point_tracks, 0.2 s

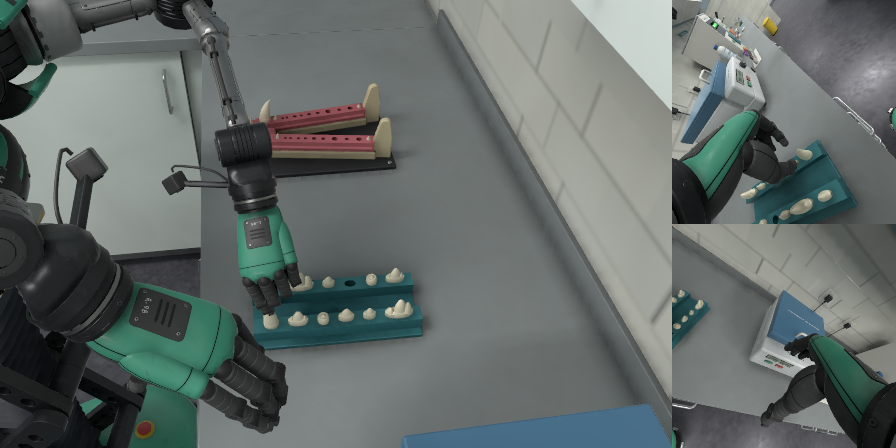R -113 139 530, -3 70 71, 100 5 -1, 96, tips 15 -12 123, 21 106 124, 4 106 125, -13 107 122, -28 104 102. L -96 105 882, 15 68 72, -12 -71 69, 12, tips 15 -27 125, 16 -66 126, 7 -44 74, -9 -41 66, -21 -39 59. Camera 800, 3 -70 -71
0: (183.6, 298.1, 0.445)
1: (137.1, 380.7, 0.531)
2: (271.2, 387.3, 0.530)
3: (0.015, -0.012, 0.123)
4: (0.021, 0.106, 0.124)
5: (0.004, 0.106, 0.125)
6: (-0.013, 0.107, 0.122)
7: (-0.028, 0.104, 0.102)
10: (247.2, 241.0, 0.795)
11: (267.5, 287.1, 0.893)
12: (268.5, 305.0, 0.870)
13: (0.015, -0.027, 0.125)
14: (0.016, -0.066, 0.126)
15: (0.007, -0.044, 0.074)
16: (-0.009, -0.041, 0.066)
17: (-0.021, -0.039, 0.059)

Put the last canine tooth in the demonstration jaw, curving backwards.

0: (183.6, 298.2, 0.445)
1: (137.2, 380.6, 0.531)
2: (271.2, 387.4, 0.530)
10: (248.6, 244.5, 0.802)
11: (268.7, 290.6, 0.899)
12: (269.5, 308.5, 0.876)
14: (0.016, -0.065, 0.126)
15: (0.007, -0.044, 0.073)
16: (-0.010, -0.041, 0.066)
